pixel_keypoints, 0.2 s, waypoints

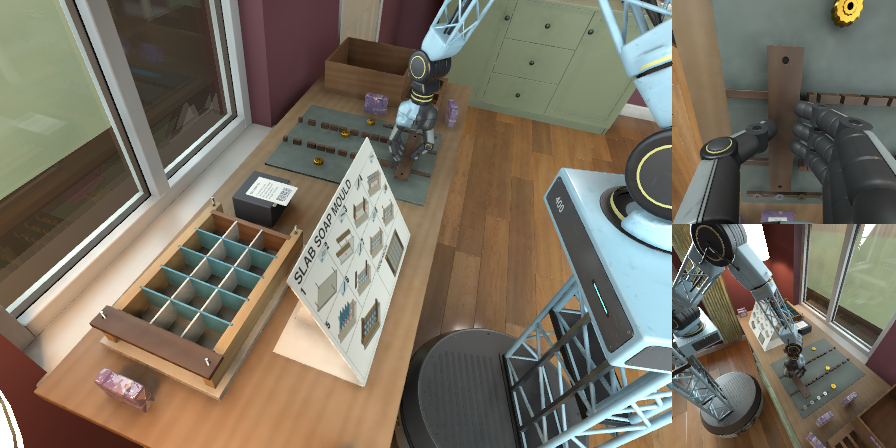R 226 -224 1177, -6 69 72, -94 -28 18, 18, tips 0 -20 176, 30 21 179, 0 21 178, -30 21 178. Base. Camera 726, 6 -69 -72

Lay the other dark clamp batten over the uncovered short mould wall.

R579341500575393501568391499t500529486i500484494m500483494r500483494 B500500500
